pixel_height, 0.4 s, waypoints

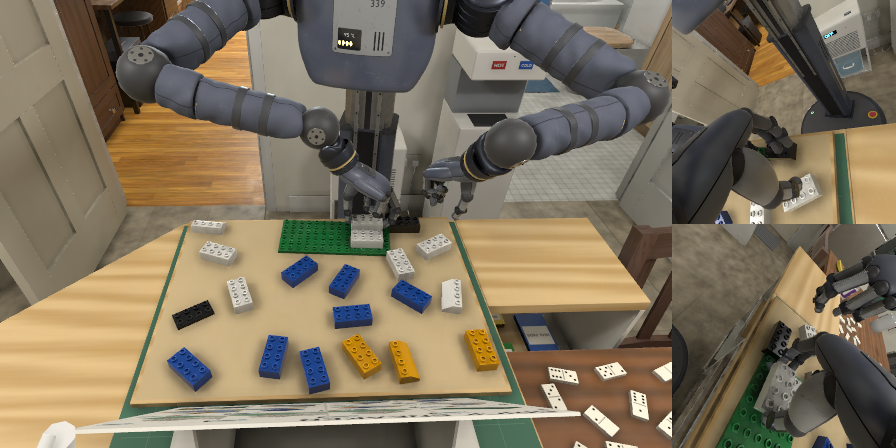R 74 566 686, -3 99 -10, 100 3 -3, 57, tips 15 9 125, 24 81 125, 6 82 125, -10 41 59, -21 40 54. L 224 519 670, 0 100 0, 51 0 -86, 39, tips 15 -20 124, 24 -74 125, 6 -74 126, -10 -40 66, -21 -39 60. Base. Camera 618, 1 65 76, 100 -2 0

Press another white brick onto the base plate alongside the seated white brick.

R368221044499499501485t503541490i498477496m499480495r500500498l500501499 L445205099500500500500t500500500i500500500m500500499r500499500l501500500 B500500500
